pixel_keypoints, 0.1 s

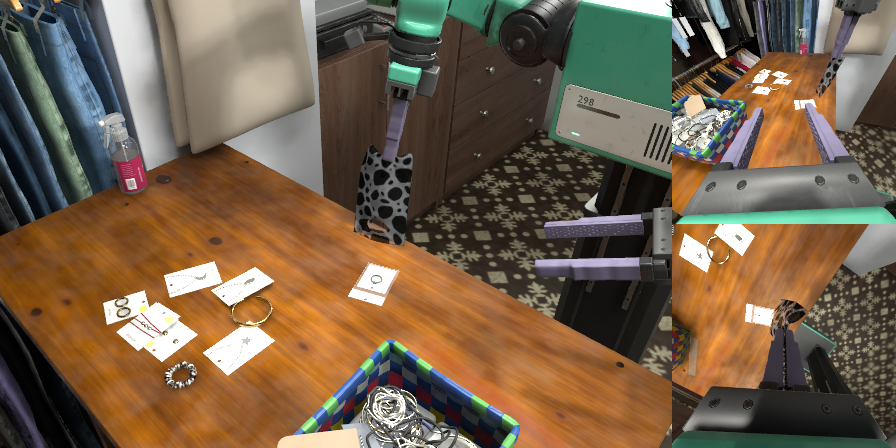R 81 -108 832, -14 82 56, 31 -50 81, 2. L 238 27 618, -85 6 53, 41 -56 72, 61. Camera 602, -2 -80 -60

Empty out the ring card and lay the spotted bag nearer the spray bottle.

R551277520533396517535390513 L840529500
